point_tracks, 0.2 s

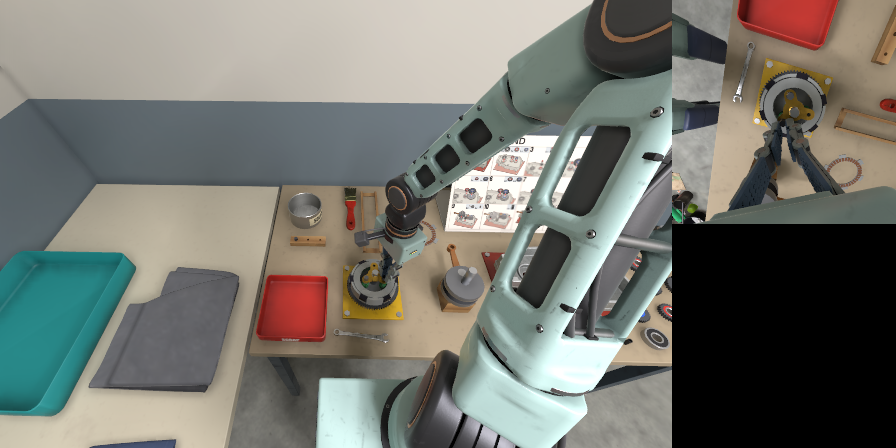R 128 120 717, -1 63 77, -49 -68 55, 9. Base. Camera 753, 0 -63 -77
0: (395.0, 243.5, 0.624)
1: (390.5, 276.4, 0.709)
2: (383.6, 267.3, 0.725)
base: (0.000, 0.000, 0.000)

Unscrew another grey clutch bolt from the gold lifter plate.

0: (395.2, 244.3, 0.623)
1: (390.4, 278.8, 0.705)
2: (383.9, 266.5, 0.726)
